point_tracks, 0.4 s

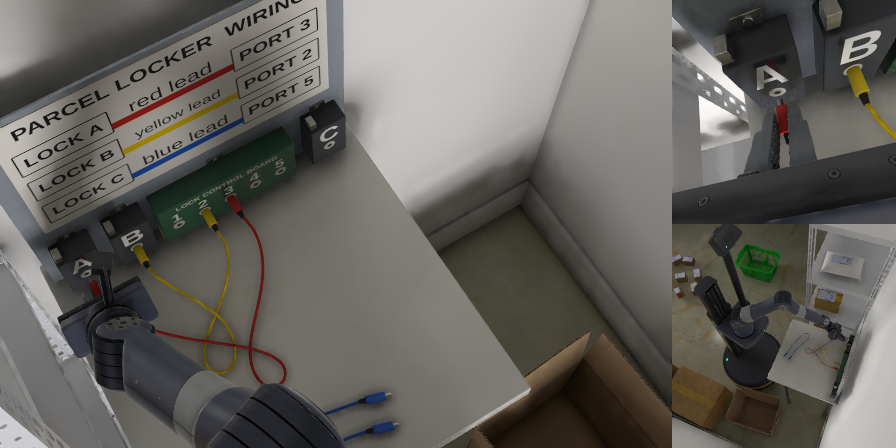R -315 91 1372, -35 -25 90, 86 -46 21, 11. Camera 2192, -1 -42 -91
0: (110.6, 322.4, 1.264)
1: (85.9, 297.5, 1.369)
2: (107.3, 286.3, 1.375)

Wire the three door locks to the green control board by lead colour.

0: (105.7, 315.4, 1.269)
1: (85.4, 289.2, 1.375)
2: (99.1, 282.0, 1.379)
